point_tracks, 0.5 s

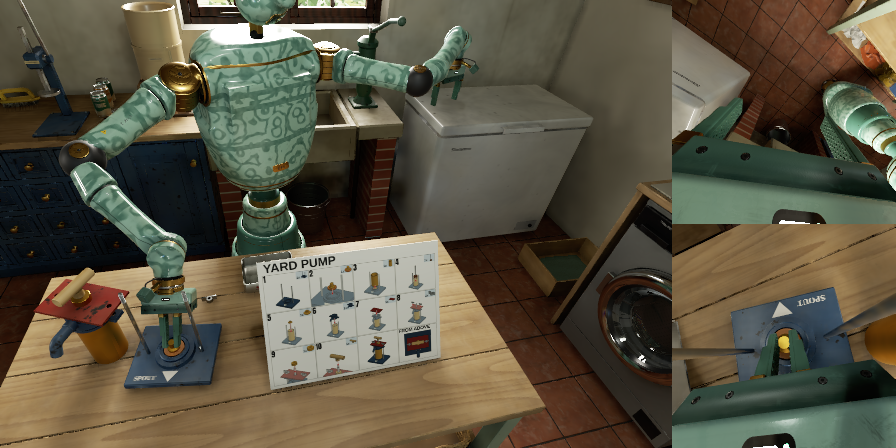R -382 273 878, 1 100 7, -100 2 -8, 15. L 416 -480 1450, -4 77 64, -80 35 -48, 110. Base. Camera 850, 4 -77 -64
0: (168.2, 289.8, 0.869)
1: (178.3, 340.2, 0.879)
2: (162.9, 340.9, 0.876)
10: (450.8, 65.8, 1.374)
11: (431.8, 101.5, 1.419)
12: (454.4, 94.9, 1.481)
base: (0.000, 0.000, 0.000)

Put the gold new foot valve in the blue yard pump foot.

0: (168.7, 290.7, 0.872)
1: (185.1, 340.7, 0.883)
2: (157.0, 341.9, 0.878)
